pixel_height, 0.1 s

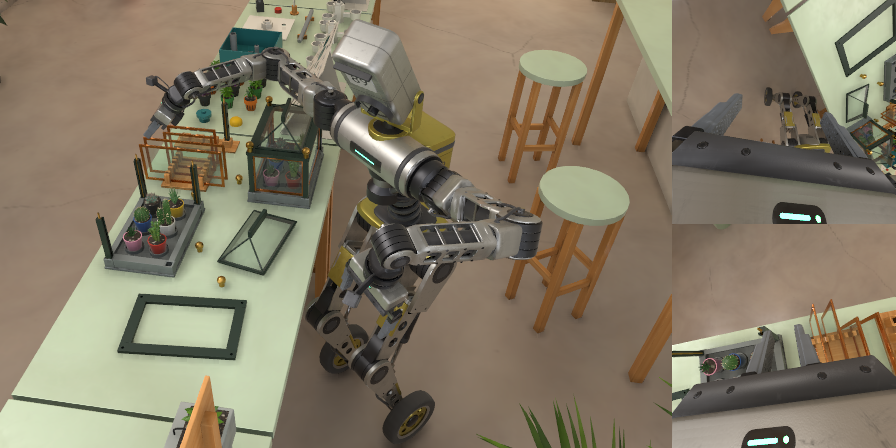R -505 1064 1615, -62 78 9, 14 0 99, 30. L 88 933 829, -16 97 20, -59 -26 77, 110. Base. Camera 1315, 2 66 75, 100 -4 0

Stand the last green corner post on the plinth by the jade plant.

R164121249499500494500 L364307382
